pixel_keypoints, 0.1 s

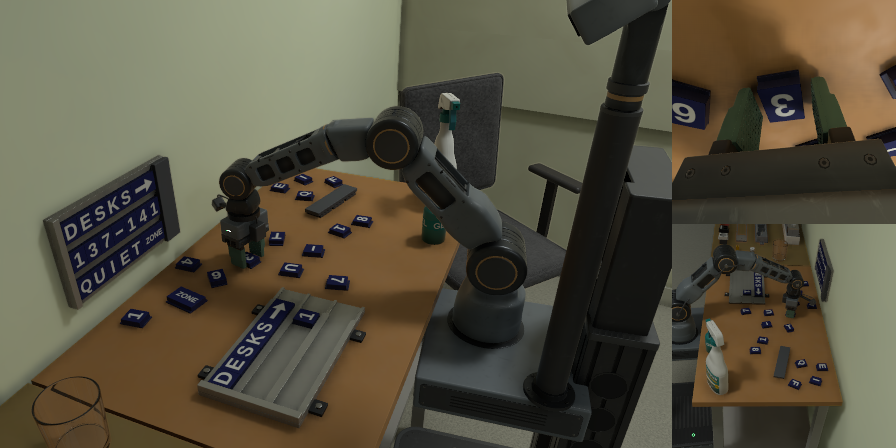R -198 70 1243, 0 87 49, 58 -40 71, 48. Base. Camera 690, 0 -87 -49

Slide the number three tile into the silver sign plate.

R407476500404552507418539494 B500500500
